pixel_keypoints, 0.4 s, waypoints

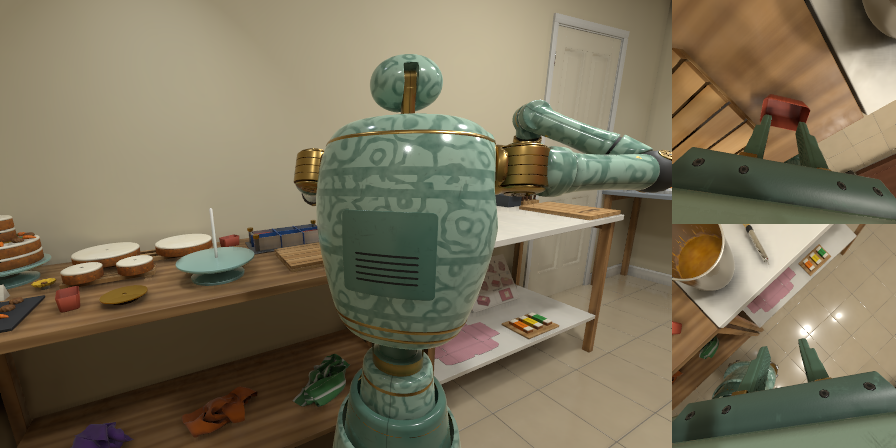R 563 -122 967, 15 80 58, 99 -9 -13, 40. L 207 23 1185, 3 98 22, 91 6 -41, 35. Base. Camera 1222, -3 -97 -22

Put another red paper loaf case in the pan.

R687385500 L554477508560524509546522508 B500500500
